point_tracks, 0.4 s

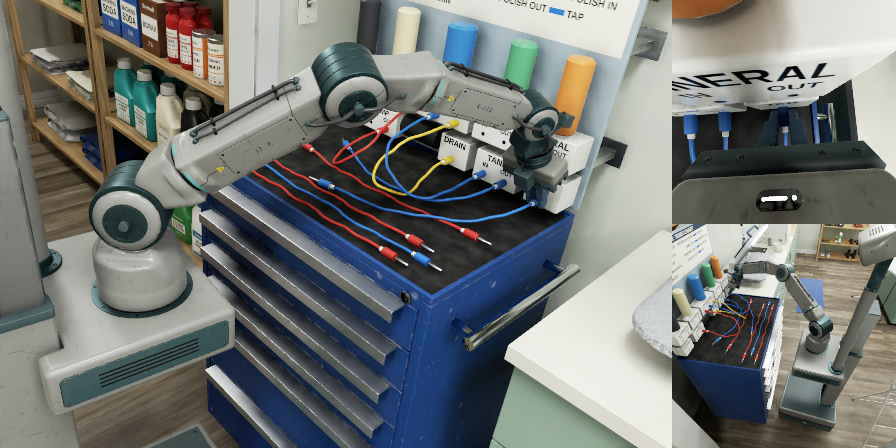R 396 -50 1205, 28 61 74, 67 43 -60, 14. Base. Camera 588, 8 -85 -51
0: (533.2, 156.0, 1.116)
1: (528.0, 194.3, 1.215)
2: (543.2, 201.3, 1.195)
base: (0.000, 0.000, 0.000)

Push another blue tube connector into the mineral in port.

0: (533.0, 154.3, 1.111)
1: (524.5, 190.8, 1.216)
2: (546.3, 201.0, 1.187)
base: (0.000, 0.000, 0.002)
